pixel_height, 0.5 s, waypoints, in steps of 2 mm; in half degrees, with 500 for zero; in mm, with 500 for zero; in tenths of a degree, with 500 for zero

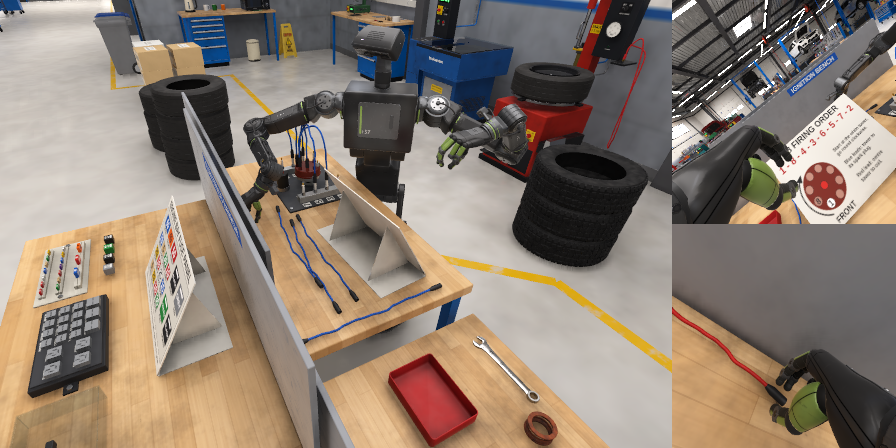R -333 831 1156, -2 100 0, -93 -2 -37, 26, tips 15 26 124, 24 67 125, 6 67 125, -10 40 66, -21 39 60. L 341 516 1024, -42 90 -9, 87 43 26, 26, tips 15 -26 125, 24 -67 125, 6 -67 125, -10 -40 66, -22 -39 59. Base. Camera 1708, 0 59 81, 100 0 0

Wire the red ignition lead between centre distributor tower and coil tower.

R247223433498514496501t500500500i500500500m500500500r500500500l500500500 Lt500500500i500500501m500499500r500500499l500500500 B500500500
